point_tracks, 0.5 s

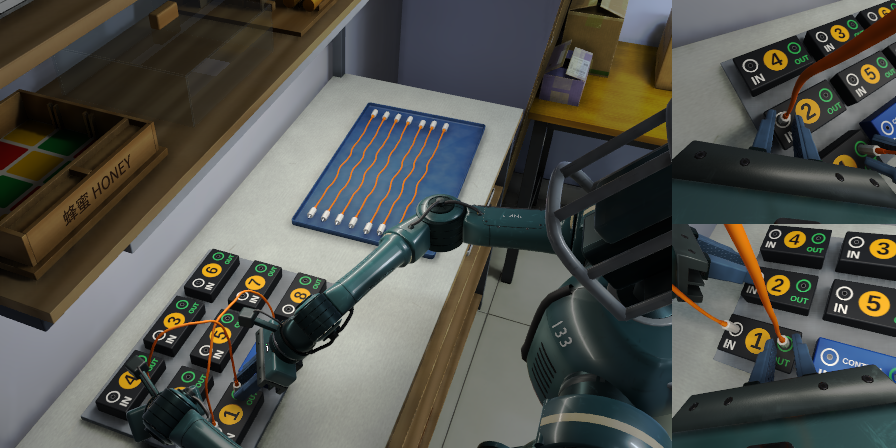R -161 278 1208, -64 62 45, -12 -66 74, 24. L -290 311 1170, -29 21 93, 89 -31 35, 24. Base. Camera 1882, 0 -76 -65
0: (283.2, 346.9, 1.154)
1: (241.4, 395.5, 1.192)
2: (240.9, 374.4, 1.224)
10: (166.1, 412.6, 1.058)
11: (173.8, 404.3, 1.178)
12: (148.4, 414.8, 1.163)
base: (0.000, 0.000, 0.000)

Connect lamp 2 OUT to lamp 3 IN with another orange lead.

0: (297.6, 327.4, 1.126)
1: (254.5, 377.9, 1.164)
2: (253.7, 356.8, 1.197)
10: (164.0, 403.0, 1.019)
11: (172.4, 395.5, 1.139)
12: (146.0, 406.2, 1.124)
